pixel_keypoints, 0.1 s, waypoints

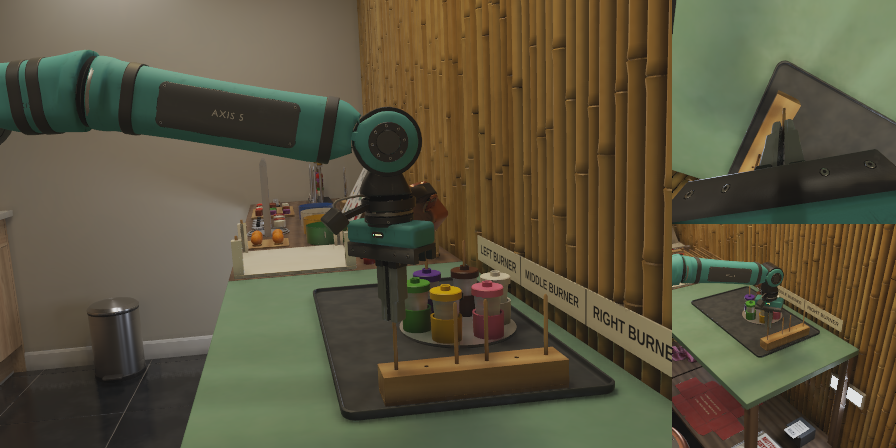R 76 115 802, 6 99 15, -72 -6 69, 4. Base. Camera 1168, -6 -99 -15

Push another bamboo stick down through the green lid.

R551405510561539512550538508 B500500500
